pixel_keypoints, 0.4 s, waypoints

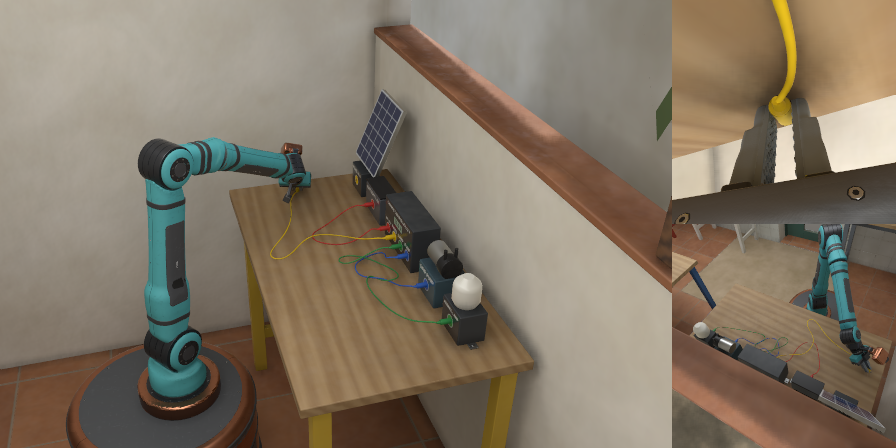R -141 -135 2598, 4 24 97, -100 -3 5, 13. Camera 1248, 0 -85 -52

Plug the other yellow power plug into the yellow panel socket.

R459409489466425489461424489
